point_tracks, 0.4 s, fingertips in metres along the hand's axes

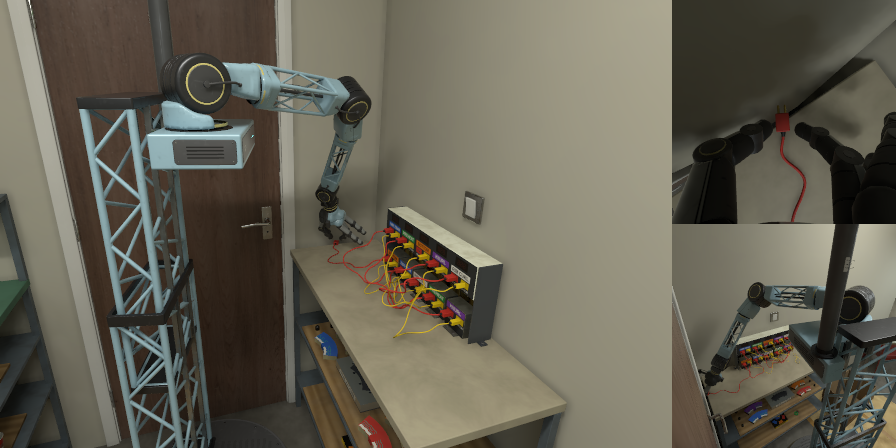R -1 55 1889, 13 70 71, 95 11 -28, 29, tips 0 -27 176, 30 125 156, 0 25 178, -30 124 158. Base. Camera 737, 2 -94 -34
0: (331.5, 216.4, 1.804)
1: (329.8, 234.3, 1.895)
2: (340.0, 235.6, 1.882)
3 thumb: (0.000, -0.027, 0.176)
4 index: (0.030, 0.125, 0.156)
5 middle: (0.000, 0.025, 0.178)
6 ring: (-0.030, 0.124, 0.158)
base: (0.000, 0.000, 0.000)

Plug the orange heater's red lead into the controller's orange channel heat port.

0: (331.6, 221.1, 1.812)
1: (329.9, 238.7, 1.903)
2: (340.0, 239.9, 1.890)
4 index: (0.030, 0.125, 0.157)
6 ring: (-0.030, 0.126, 0.156)
